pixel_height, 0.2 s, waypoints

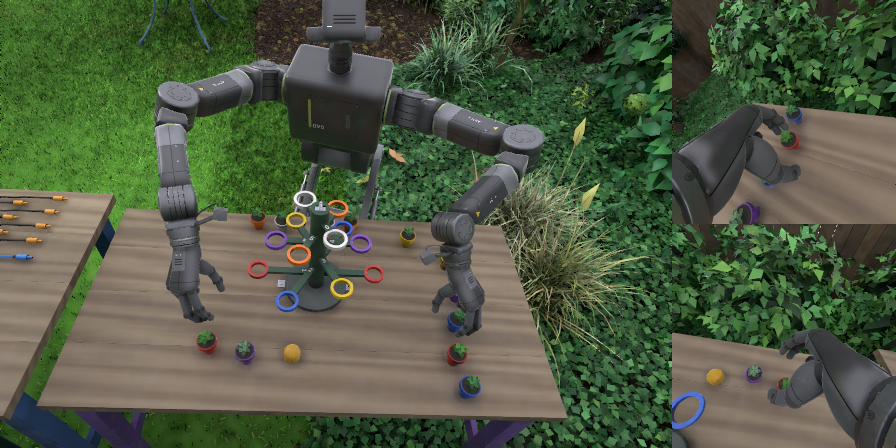R -207 804 483, 41 91 -9, -23 0 -97, 58, tips 15 10 124, 24 83 125, 6 84 125, -10 40 66, -21 39 59. L 322 857 490, -18 97 -15, -65 -1 76, 59, tips 15 -10 124, 24 -84 125, 6 -84 125, -10 -40 66, -21 -39 60. Base. Camera 998, 5 74 67, 100 -7 0

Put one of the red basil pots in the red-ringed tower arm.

R212300194500500500499t500500500i500500500m500501500r500501499l500500500 L459337111500500499499t500500500i500500500m501500500r500500499l500500500
